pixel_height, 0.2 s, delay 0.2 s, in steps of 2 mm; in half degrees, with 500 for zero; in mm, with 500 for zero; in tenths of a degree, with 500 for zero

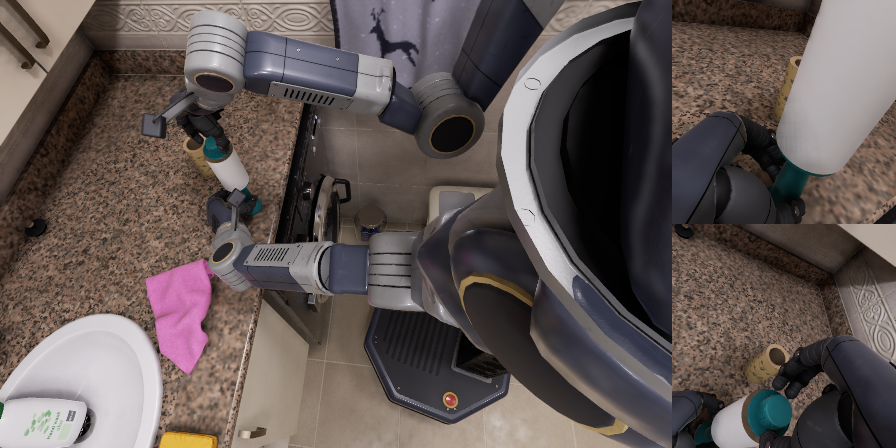R -256 478 411, 1 100 0, -80 1 59, 38, tips 15 21 124, 24 73 125, 7 74 125, -10 40 66, -22 39 60. L -258 669 412, 28 61 74, 93 0 -36, 19, tips 15 -29 124, 24 -62 125, 5 -64 125, -10 -43 56, -22 -42 51. Base. Camera 1595, -8 89 45, 100 9 0

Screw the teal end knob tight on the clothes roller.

R211139558500400501501t500501500i500501500m500500500r500500500l500500500 L245197461500500500485t500473490i498514494m500513495r500500500l500500500
